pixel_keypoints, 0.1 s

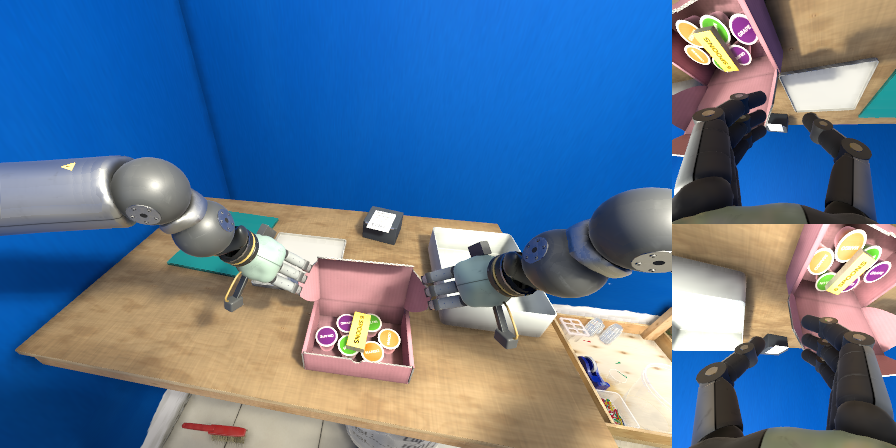R 213 126 521, -19 35 92, -97 9 -23, 42, tips 0 -32 145, 23 28 147, 0 28 147, -23 28 147. L -100 100 563, 33 40 85, -85 -26 45, 42, tips 0 31 144, 23 -28 147, 0 -28 146, -23 -28 147. Base. Camera 617, 0 -81 -58

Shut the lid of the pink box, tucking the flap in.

R653553531626591500599587513t500500500i500500500m500500500r500500500 L420520530438562503460567516t500500500i500500500m500500500r500500500 B500500500
